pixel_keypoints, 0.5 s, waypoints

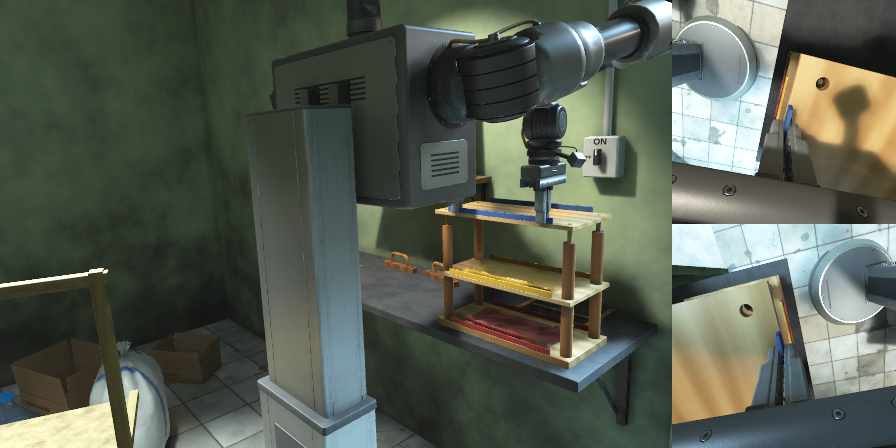R 463 -14 1082, 6 98 20, -79 17 -59, 4. L 317 -42 1267, 6 98 19, 79 -17 59, 4. Base. Camera 1368, -6 -98 -19

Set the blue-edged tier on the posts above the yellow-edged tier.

R705416501706495500702496503 L618412501621480500617482504 B500500500
